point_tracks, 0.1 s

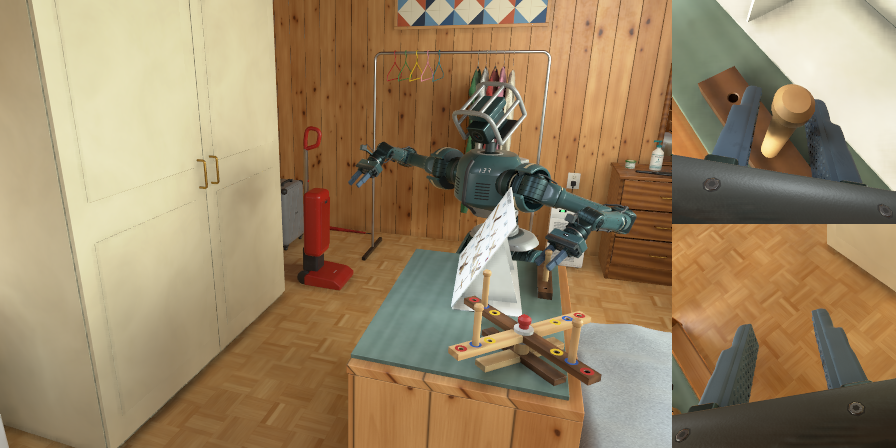R 81 -174 2198, -64 71 -30, -62 -24 75, 41. L 638 120 1579, -74 66 -15, -42 -28 86, 34. Base. Camera 1544, -1 -95 -31
0: (371.6, 163.1, 2.233)
1: (358.9, 183.5, 2.175)
2: (349.6, 180.9, 2.221)
10: (570.3, 236.4, 1.596)
11: (537.3, 259.5, 1.602)
12: (550.8, 265.5, 1.555)
base: (0.000, 0.000, 0.000)

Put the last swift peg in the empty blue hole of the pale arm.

0: (371.6, 163.0, 2.233)
1: (358.9, 183.4, 2.175)
2: (349.6, 180.8, 2.221)
10: (570.3, 236.4, 1.596)
11: (541.4, 261.3, 1.587)
12: (546.5, 263.5, 1.570)
